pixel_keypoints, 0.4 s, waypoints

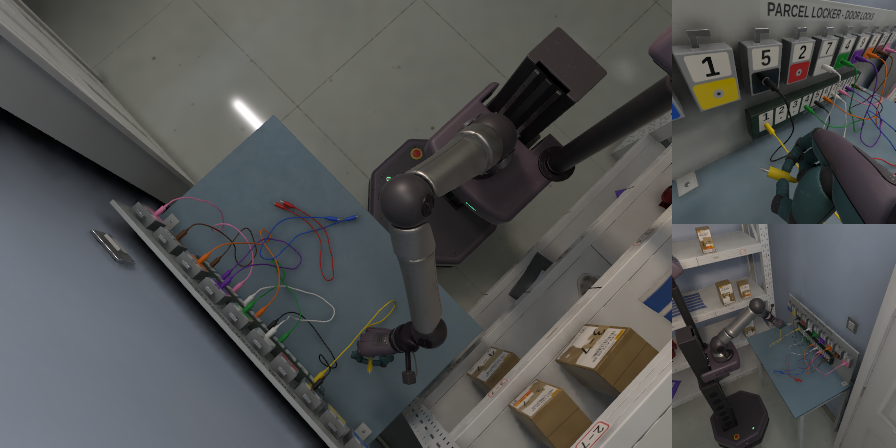R 85 352 1315, -4 61 79, -98 -19 9, 1, tips 18 35 106, 19 56 108, 6 45 64, -9 41 57, -22 41 52. Base. Camera 1497, 0 -15 -99

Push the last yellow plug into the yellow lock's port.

R537723448524748453520742454t501512493i503489494m500500500r499503498l500500500 B500500500
